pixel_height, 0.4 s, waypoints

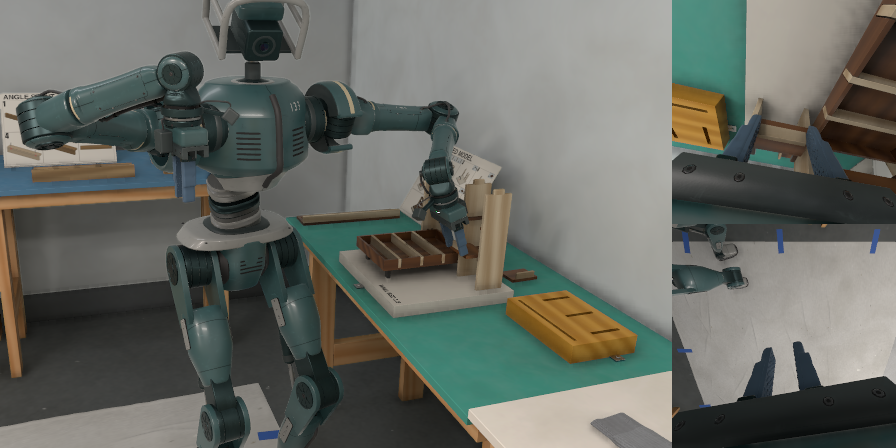R -252 355 1192, 0 100 0, 55 0 -84, 24. L 321 609 1655, 31 94 11, -34 0 94, 57. Base. Camera 744, 1 32 95, 100 -3 0

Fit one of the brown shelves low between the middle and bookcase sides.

R184192389500500500500 L459244135500500500496 B500500500
